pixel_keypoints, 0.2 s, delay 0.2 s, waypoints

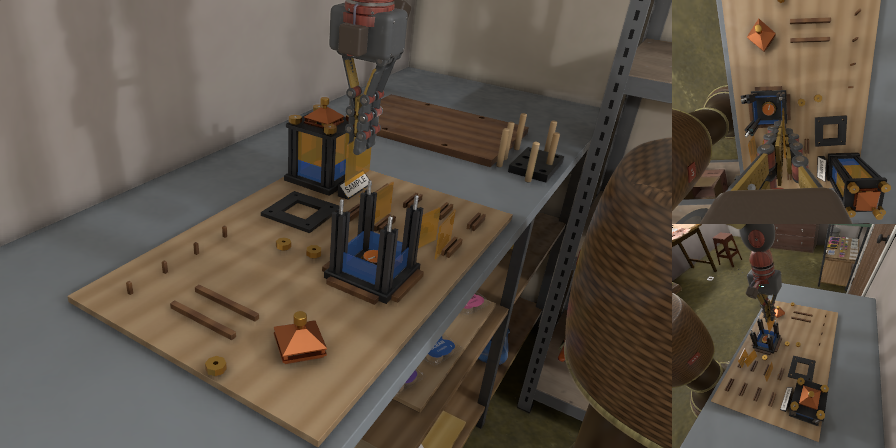R 35 -124 857, -5 86 51, -84 -31 45, 2. Camera 546, 5 -86 -50

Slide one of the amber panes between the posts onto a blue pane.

R528257494526383495517379493
